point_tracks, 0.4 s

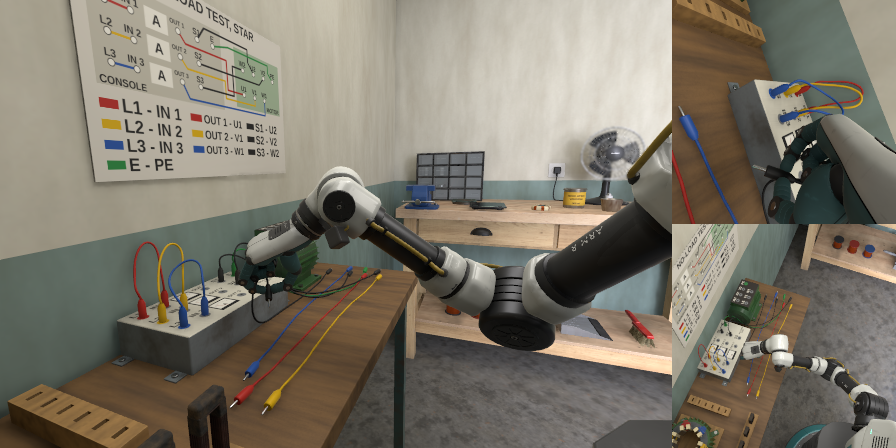R -120 121 586, -14 88 46, -98 -5 -21, 0, tips 18 36 106, 20 56 108, 7 45 62, -10 43 56, -22 42 51. Base. Camera 306, -2 -99 -17
0: (270.4, 232.9, 0.531)
1: (272.3, 292.1, 0.588)
2: (260.7, 292.0, 0.584)
3: (0.018, 0.036, 0.106)
4: (0.020, 0.056, 0.108)
5: (0.007, 0.045, 0.062)
6: (-0.010, 0.043, 0.056)
7: (-0.022, 0.042, 0.051)
base: (0.000, 0.000, 0.000)

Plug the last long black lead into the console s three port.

0: (268.1, 226.0, 0.566)
1: (267.1, 269.9, 0.649)
2: (256.6, 270.5, 0.642)
3: (0.020, 0.046, 0.101)
4: (0.021, 0.046, 0.102)
7: (-0.021, 0.041, 0.051)
